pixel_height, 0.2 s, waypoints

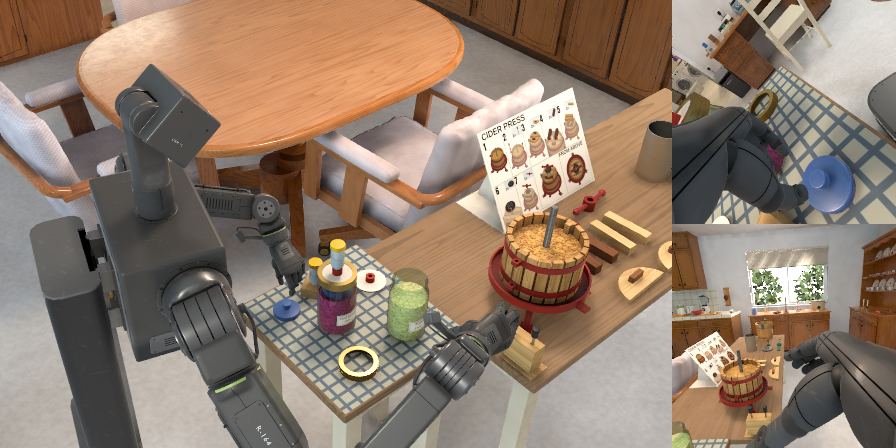R 258 1006 982, -8 62 78, 90 -29 32, 81, tips 13 -10 103, 18 89 104, 3 90 105, -11 90 102, -24 88 86. L -103 1354 1427, 3 100 3, -57 -1 82, 21, tips 13 -16 105, 13 -63 105, 5 -36 62, -8 -34 56, -17 -33 50. Base. Camera 1441, 1 63 78, 100 -1 0

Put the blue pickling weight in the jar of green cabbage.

R477319435500500500500 L285288080501501500501t500500500m500500501r501500500l500500500
